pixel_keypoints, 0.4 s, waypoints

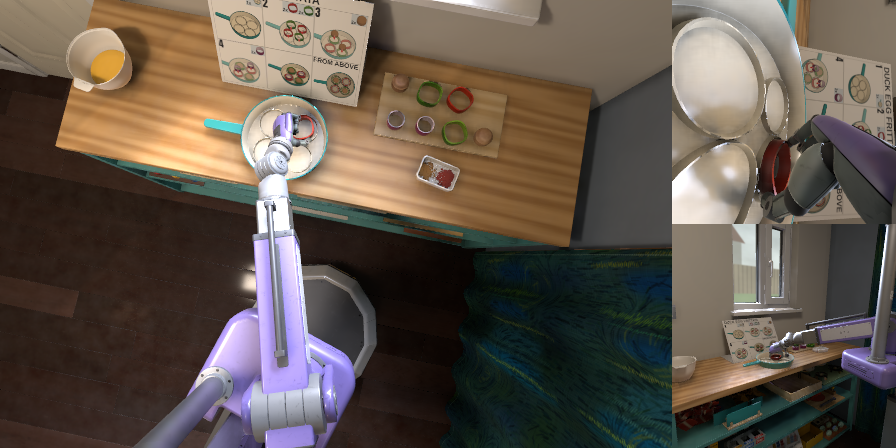R -105 -285 1107, 60 -26 75, -48 -87 8, 40, tips 14 6 122, 15 89 122, 7 32 70, -8 28 65, -17 31 57. Base. Camera 1105, 0 -8 -100

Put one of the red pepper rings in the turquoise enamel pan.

R435358488470369488458339489t500496500i500506499m500499501r500500501l500500501
